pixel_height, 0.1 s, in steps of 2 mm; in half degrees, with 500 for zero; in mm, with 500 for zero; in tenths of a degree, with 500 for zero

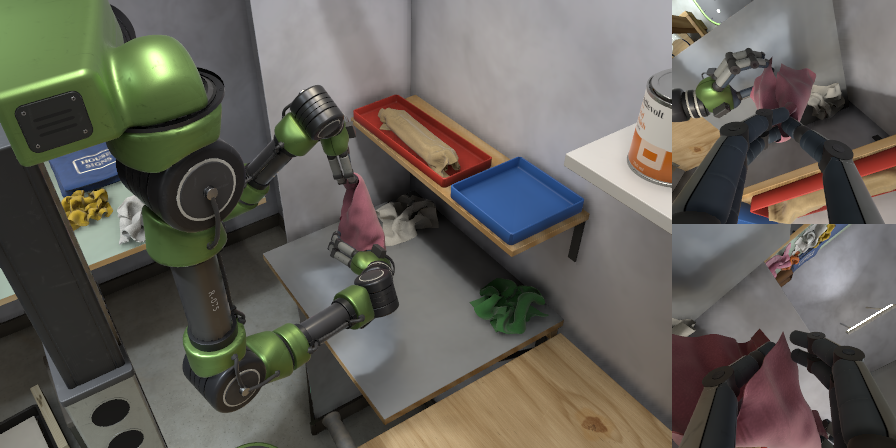R -48 949 1070, -53 9 84, -76 -50 -43, 13, tips 0 -16 146, 12 15 147, -12 14 147. L -28 790 1098, 19 97 11, 4 -12 99, 0, tips 0 6 146, 12 -3 147, -12 -6 147. Base. Camera 1997, -4 64 77, 100 7 0

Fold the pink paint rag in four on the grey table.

R342240524500500500491t500505500i500495500m500494500 L347174604500500500501t500477487i500517491m500518492 B500500500
